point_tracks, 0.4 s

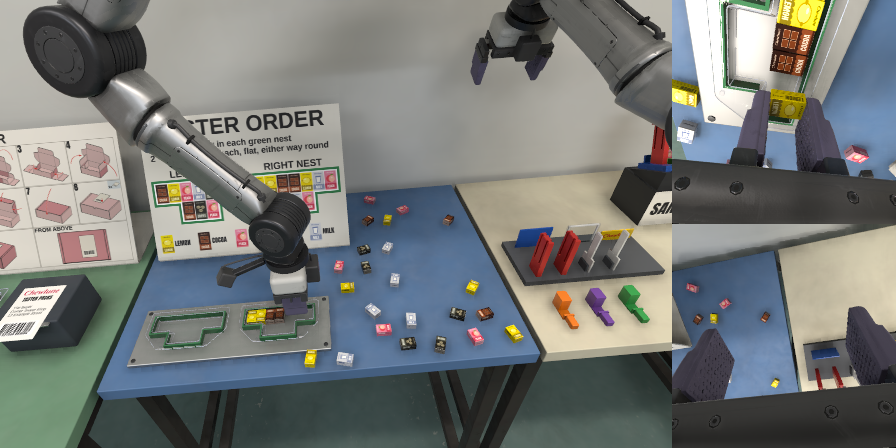R 316 -287 724, 4 48 87, 100 -8 0, 94. L -70 134 679, 7 77 63, -7 -63 77, 25. Base. Camera 576, -6 -77 -63
0: (529.5, 7.6, 0.619)
1: (473.4, 72.3, 0.723)
2: (533.9, 67.3, 0.724)
10: (284.9, 249.6, 0.603)
11: (295.0, 289.5, 0.696)
12: (294.9, 309.4, 0.662)
base: (0.000, 0.000, 0.000)

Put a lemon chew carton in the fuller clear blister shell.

0: (529.6, 7.6, 0.619)
1: (473.6, 72.3, 0.723)
2: (534.1, 67.3, 0.724)
10: (282.5, 253.0, 0.605)
11: (293.1, 293.3, 0.697)
12: (292.5, 311.1, 0.666)
